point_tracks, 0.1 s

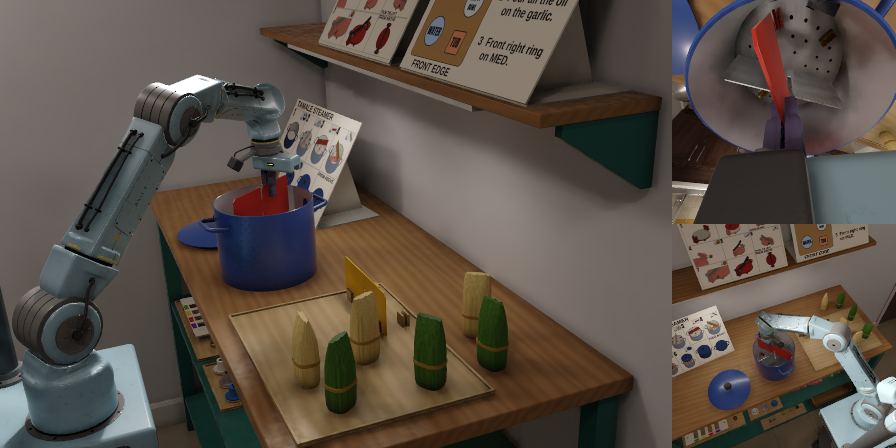R -150 -76 1701, 5 93 36, 87 14 -48, 1. Camera 706, -5 -93 -35
0: (264.1, 137.8, 1.658)
1: (264.7, 188.8, 1.706)
2: (272.5, 189.9, 1.696)

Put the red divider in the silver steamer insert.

0: (264.7, 148.5, 1.666)
1: (265.7, 199.0, 1.713)
2: (272.9, 200.1, 1.704)
